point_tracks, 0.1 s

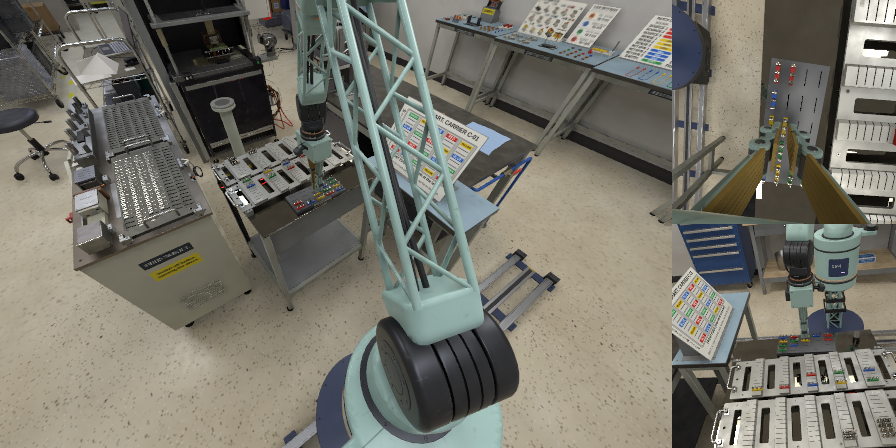R -81 -165 1075, 0 64 77, -57 -64 52, 13. Camera 795, 0 -64 -77
0: (314.3, 161.2, 0.983)
1: (318.1, 186.6, 1.067)
2: (314.1, 182.3, 1.084)

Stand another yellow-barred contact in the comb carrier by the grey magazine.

0: (314.5, 163.6, 0.992)
1: (318.2, 188.6, 1.076)
2: (314.2, 184.3, 1.093)
